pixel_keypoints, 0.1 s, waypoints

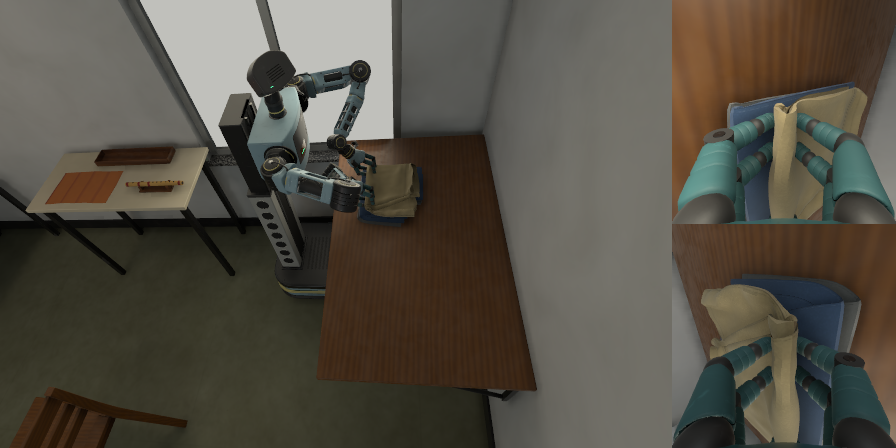R 142 -99 1621, 71 45 53, -69 35 63, 16, tips 19 -17 130, 19 15 130, -19 16 130, -19 -16 130. L 160 -245 1723, 71 45 53, 69 -36 -63, 15, tips 18 17 130, 19 -15 130, -19 -14 130, -19 16 130. Base. Camera 1326, -13 -57 -81

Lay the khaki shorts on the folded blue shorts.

R513442499537459495527467502t500491501i500512501m500512501r500489501 L516396499539414495529422503t500508500i500486502m500486502r500511501 B500500500
